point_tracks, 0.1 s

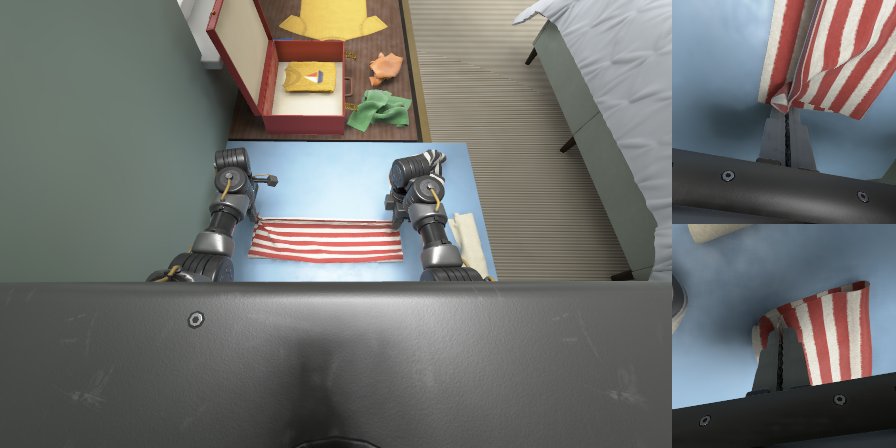R 183 -1 848, -1 63 78, 0 78 -63, 2. L -257 -23 858, 1 63 78, -1 78 -63, 2. Base. Head 0 66. Camera 1618, 0 -41 -91
0: (402.2, 195.1, 0.755)
1: (393.9, 220.0, 0.855)
2: (394.9, 225.5, 0.841)
10: (242.1, 187.6, 0.765)
11: (251.8, 218.4, 0.852)
12: (253.2, 213.1, 0.865)
base: (0.000, 0.000, 0.000)
head: (-0.002, 1.153)

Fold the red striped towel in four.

0: (400.2, 194.1, 0.771)
1: (392.8, 219.2, 0.870)
2: (393.6, 224.0, 0.857)
10: (244.5, 187.6, 0.783)
11: (253.5, 217.8, 0.869)
12: (254.8, 213.1, 0.882)
